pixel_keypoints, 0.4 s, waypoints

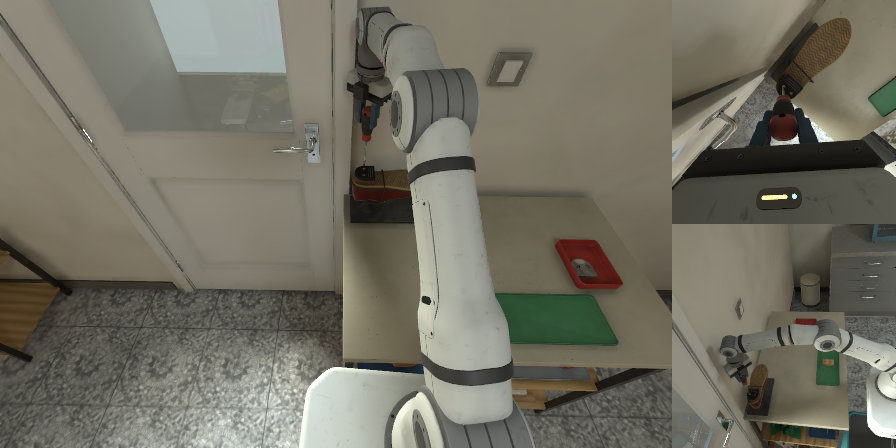R 83 -275 838, 1 62 79, 73 54 -42, 31. Base. Head 5 50. Camera 820, 0 -64 -77

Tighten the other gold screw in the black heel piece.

R535279499524347484538344514 B500500500 E500499
